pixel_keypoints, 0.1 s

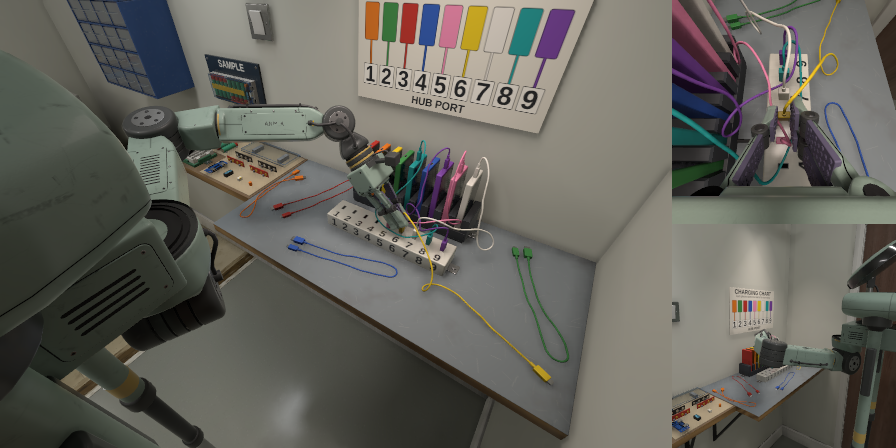R 144 -13 700, 57 80 18, -59 55 -59, 15. Base. Camera 534, -4 -75 -66

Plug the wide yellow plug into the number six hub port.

R534429508565490504559499512 B500500500
